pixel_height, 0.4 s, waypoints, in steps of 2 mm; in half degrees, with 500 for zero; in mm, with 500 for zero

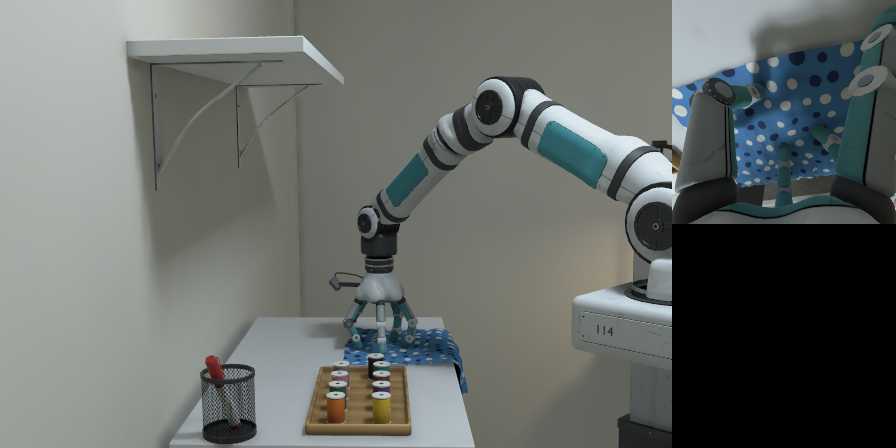R 85 445 1653, 0 100 0, 96 -1 28, 81, tips 0 -48 147, 112 -36 130, 27 39 147, -29 41 147, -113 -36 129. Camera 1410, 0 12 99, 100 2 0

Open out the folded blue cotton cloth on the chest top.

R346345481500491501499t500499500i501499499m500499501r499497501l500500500
